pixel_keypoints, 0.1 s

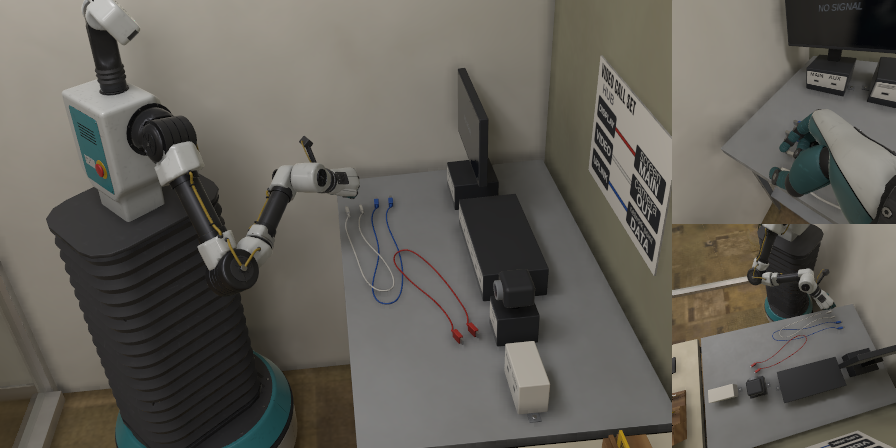R 11 -102 2061, -11 25 96, 96 -23 17, 13, tips 15 27 124, 15 66 125, 6 43 74, -10 40 66, -22 39 60. Base. Camera 1192, -10 -82 -57

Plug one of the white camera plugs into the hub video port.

R508439507496461507511456507t500500500i501500500m500500501r500500500l501500500 B500500500
